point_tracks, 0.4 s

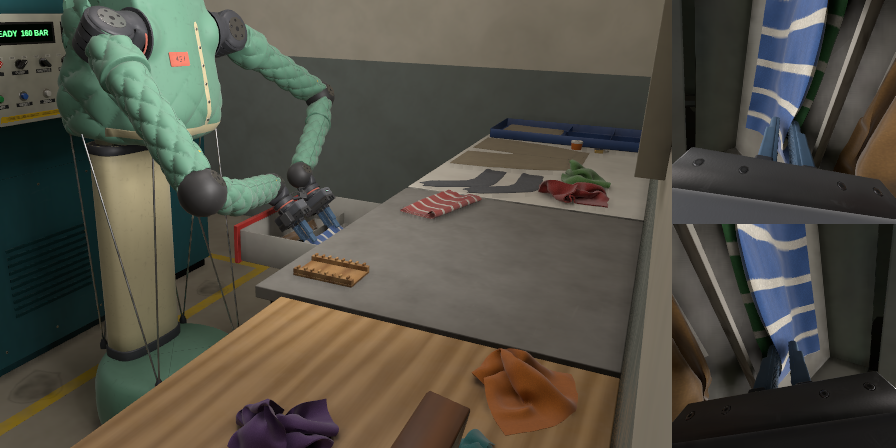R -80 51 2004, 59 80 -6, 66 -53 -53, 14. L -8 7 2137, 55 82 -13, -66 53 53, 14. Base. Camera 1393, 2 -95 -32
0: (287.0, 208.4, 2.011)
1: (306.1, 242.0, 2.013)
2: (313.1, 236.3, 1.995)
10: (313.0, 195.5, 2.153)
11: (329.3, 227.6, 2.146)
12: (336.0, 222.3, 2.128)
base: (0.000, 0.000, 0.000)

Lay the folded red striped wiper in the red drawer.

0: (283.1, 203.3, 2.012)
1: (302.2, 236.8, 2.015)
2: (309.2, 231.1, 1.997)
10: (309.5, 190.8, 2.156)
11: (325.8, 222.8, 2.149)
12: (332.4, 217.4, 2.131)
